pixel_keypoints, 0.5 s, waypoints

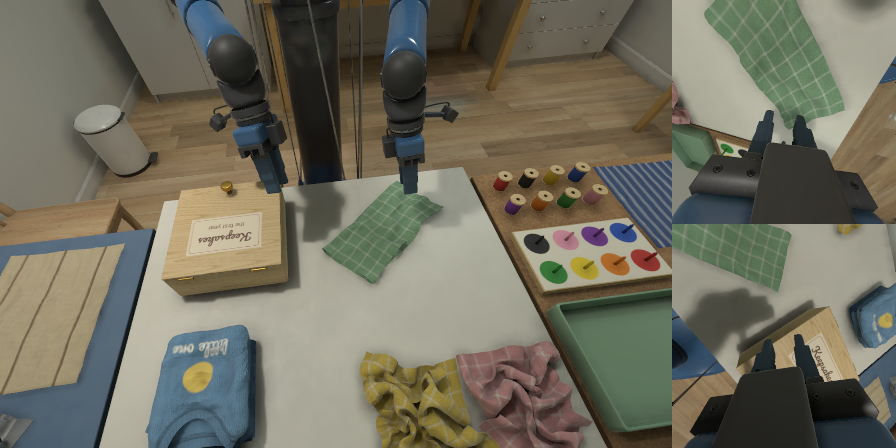R -119 -83 623, 23 83 50, -22 55 -81, 30. L 158 -89 674, 19 73 65, -3 -66 75, 30. Base. Camera 609, -4 -58 -81

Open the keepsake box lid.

R401340543431421526411436532 L576383481573445490572467495 B500500500
